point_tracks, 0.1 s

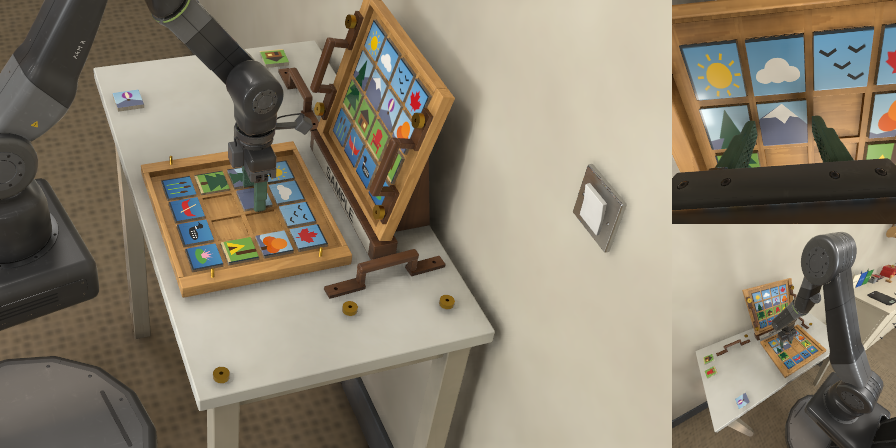R -149 -58 1786, -7 73 68, 34 65 -68, 61. Base. Camera 2019, 8 -74 -67
0: (254.0, 139.0, 1.705)
1: (246.9, 177.2, 1.814)
2: (259.5, 205.4, 1.759)
base: (0.000, 0.000, 0.000)

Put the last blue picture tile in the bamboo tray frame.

0: (249.0, 127.8, 1.701)
1: (241.4, 166.0, 1.811)
2: (255.6, 195.4, 1.753)
